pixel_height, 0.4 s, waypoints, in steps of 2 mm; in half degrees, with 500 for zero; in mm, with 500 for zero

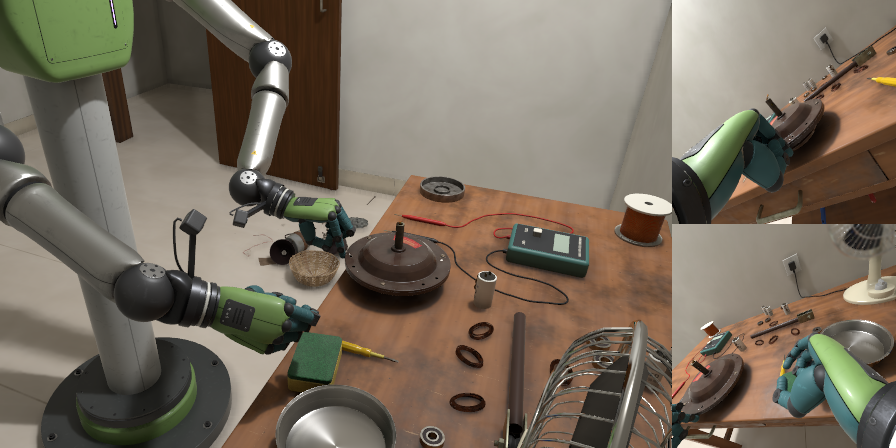R -42 497 618, 53 50 68, 80 -3 -60, 5, tips 18 33 107, 18 61 108, 6 44 74, -10 40 66, -22 39 59. L 22 557 862, 55 82 -17, -78 58 23, 0, tips 21 -44 80, 18 -44 123, 6 -44 75, -10 -40 66, -22 -38 60. Camera 1318, 1 50 87, 100 -1 0

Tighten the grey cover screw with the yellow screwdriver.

R301307410500500500503t540530494i499550507m497530541r499510531l499503517 L345250381501499500500t500499501i497482504m500500500r500500500l500500501
